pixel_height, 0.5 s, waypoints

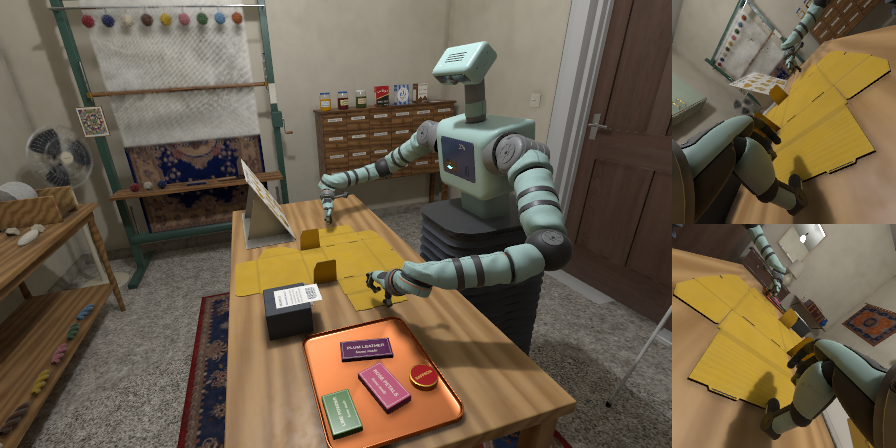R -59 551 1300, -3 94 -34, -9 -35 -93, 31, tips 13 9 91, 13 70 92, 5 36 63. L 80 552 785, -19 94 28, 54 34 -77, 31, tips 13 -9 91, 13 -70 91, 5 -37 62. Base. Camera 576, -2 39 92, 100 6 0

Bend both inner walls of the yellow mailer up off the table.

R329228009500500500499t500500500i500500500m500500500 L375299007500500500501t499500500i499500499m500500500 B500500500
